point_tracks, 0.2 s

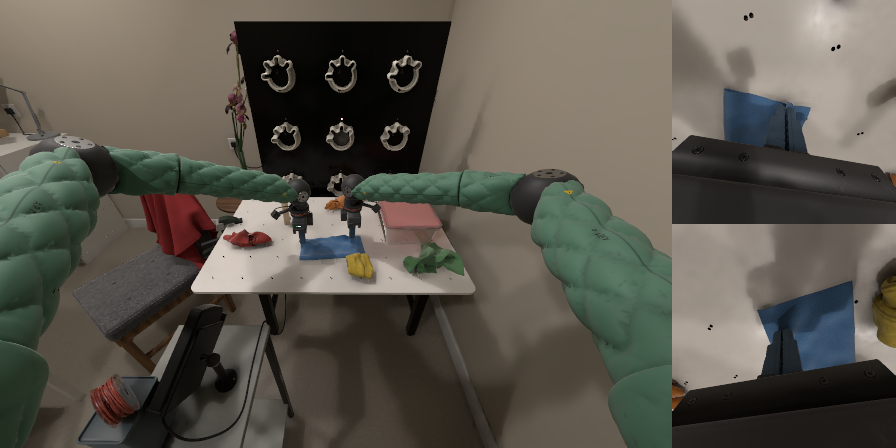R 63 41 955, 0 80 60, 5 60 -80, 1. L -128 60 930, 0 80 60, -5 -60 80, 2. Base. Head 2 36. Camera 636, 0 -80 -60
0: (352.2, 207.9, 0.883)
1: (350.7, 231.8, 0.964)
2: (351.2, 235.2, 0.947)
10: (298.7, 212.7, 0.858)
11: (301.8, 236.8, 0.939)
12: (301.4, 240.5, 0.921)
base: (0.000, 0.000, 0.000)
head: (0.035, 0.630)

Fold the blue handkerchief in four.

0: (349.4, 209.7, 0.886)
1: (348.2, 233.5, 0.966)
2: (348.7, 236.7, 0.950)
10: (297.3, 213.7, 0.862)
11: (300.4, 237.5, 0.943)
12: (300.1, 241.4, 0.925)
head: (0.034, 0.628)
